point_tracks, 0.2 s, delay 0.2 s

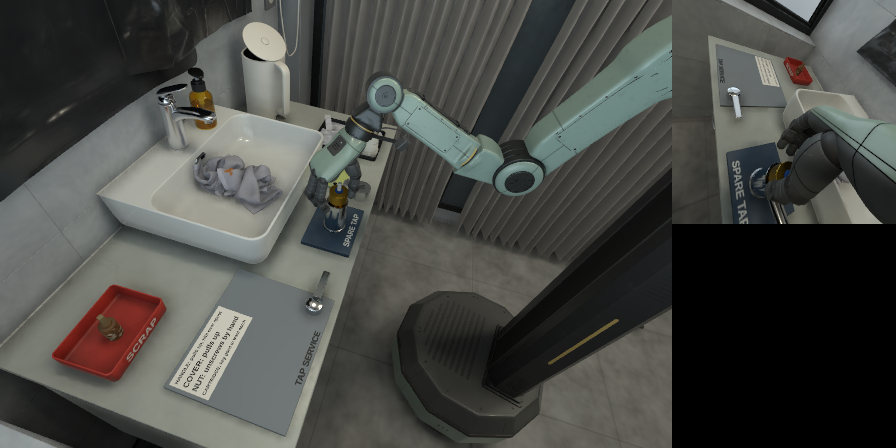R 0 -61 804, 2 62 78, -89 38 -27, 55, tips 20 15 149, 31 89 150, 8 89 150, -13 48 79. Base. Camera 684, 10 -67 -74
0: (333.8, 159.0, 0.710)
1: (348.8, 192.1, 0.814)
2: (321.2, 203.2, 0.794)
3: (0.020, 0.015, 0.149)
4: (0.031, 0.089, 0.150)
5: (0.008, 0.089, 0.150)
6: (-0.013, 0.048, 0.079)
base: (0.000, 0.000, 0.000)

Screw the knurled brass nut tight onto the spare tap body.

0: (317.8, 160.9, 0.698)
1: (332.8, 195.3, 0.800)
2: (309.2, 204.7, 0.783)
3: (0.019, 0.029, 0.148)
4: (0.031, 0.090, 0.150)
base: (0.000, 0.000, 0.001)
